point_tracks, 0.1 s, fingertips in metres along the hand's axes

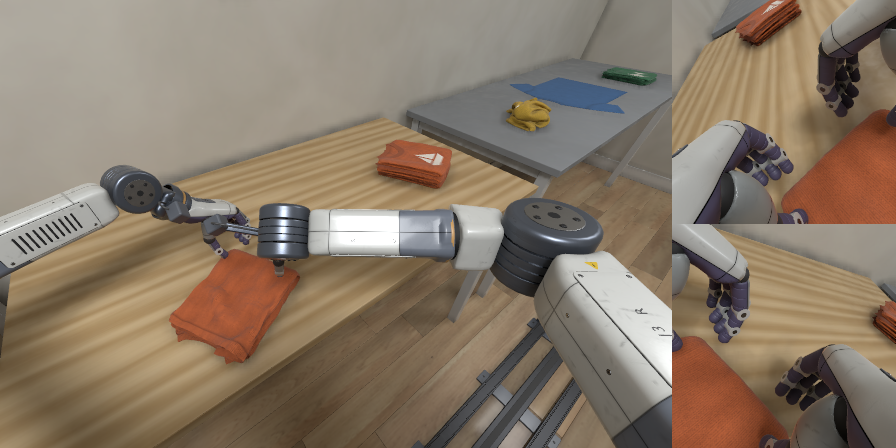R -109 74 603, -16 70 69, 6 -69 72, 39, tips 15 19 124, 21 73 126, 4 73 125, -12 72 122, -27 75 109. L -222 46 636, 15 79 59, -63 54 -56, 37, tips 15 -21 125, 21 -72 126, 4 -73 126, -12 -73 122, -27 -75 109. Base. Camera 513, 0 -75 -66
0: (284.5, 217.3, 0.519)
1: (279.1, 270.7, 0.581)
2: (284.6, 248.3, 0.624)
3 thumb: (0.015, 0.019, 0.124)
4 index: (0.021, 0.073, 0.126)
5 middle: (0.004, 0.073, 0.125)
6 ring: (-0.012, 0.072, 0.122)
7 little: (-0.027, 0.075, 0.109)
10: (210.7, 197.6, 0.565)
11: (221.9, 252.0, 0.620)
12: (243.6, 236.9, 0.652)
13 thumb: (0.015, -0.021, 0.125)
14 index: (0.021, -0.072, 0.126)
15 middle: (0.004, -0.073, 0.126)
16 ring: (-0.012, -0.073, 0.122)
17 little: (-0.027, -0.075, 0.109)
base: (0.000, 0.000, 0.000)

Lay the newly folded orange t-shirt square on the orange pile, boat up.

0: (285.7, 217.5, 0.524)
1: (280.5, 269.3, 0.588)
2: (285.4, 249.1, 0.626)
3 thumb: (0.015, 0.023, 0.124)
4 index: (0.021, 0.070, 0.126)
5 middle: (0.004, 0.071, 0.125)
7 little: (-0.027, 0.074, 0.109)
10: (212.5, 197.8, 0.570)
11: (224.5, 250.9, 0.627)
12: (243.8, 237.4, 0.655)
13 thumb: (0.016, -0.027, 0.124)
14 index: (0.021, -0.068, 0.125)
15 middle: (0.004, -0.071, 0.125)
16 ring: (-0.012, -0.072, 0.122)
17 little: (-0.027, -0.074, 0.109)
